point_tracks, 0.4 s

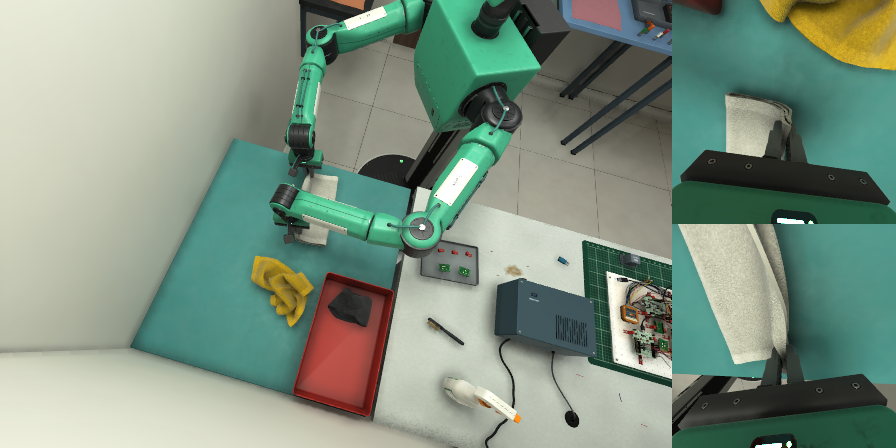R -97 -185 1112, 5 39 92, -99 -13 11, 8. L -131 21 1029, 5 42 90, -99 -13 11, 7. Base. Camera 1020, 10 -36 -93
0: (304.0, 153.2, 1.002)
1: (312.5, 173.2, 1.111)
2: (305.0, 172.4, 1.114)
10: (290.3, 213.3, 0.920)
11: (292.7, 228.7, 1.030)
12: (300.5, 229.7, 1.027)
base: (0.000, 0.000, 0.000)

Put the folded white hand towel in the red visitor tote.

0: (307.4, 138.5, 0.906)
1: (313.3, 164.7, 1.011)
2: (306.2, 162.8, 1.015)
10: (281.4, 201.0, 0.824)
11: (282.1, 218.5, 0.934)
12: (289.2, 221.0, 0.932)
base: (0.000, 0.000, -0.001)
